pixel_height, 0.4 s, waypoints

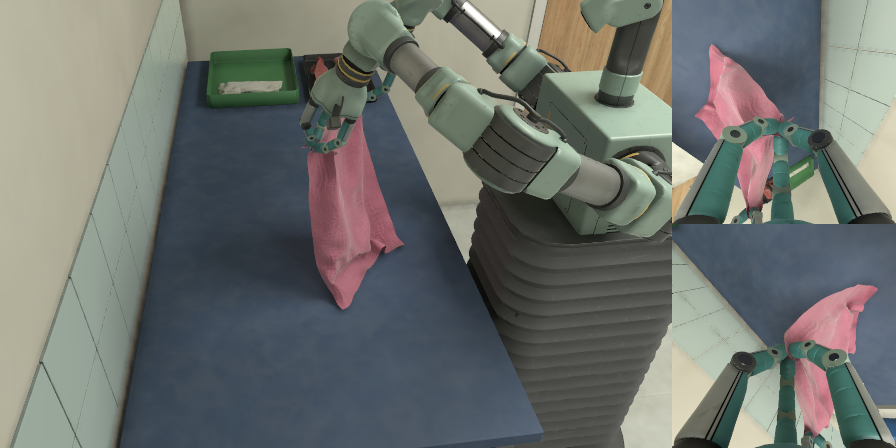R 45 518 1127, -43 89 18, 32 33 -89, 3, tips 0 -3 146, 10 9 146, -8 10 143. L -40 517 923, -43 89 18, -84 -32 -43, 2, tips 0 0 146, 9 -9 147, -9 -10 145. Base. Camera 874, 0 61 80, 100 0 0

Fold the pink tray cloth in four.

R347066404504500509504t500519487i477484483m512488491 L300113405502502510512t500481487i476518482m518515486 B500500500
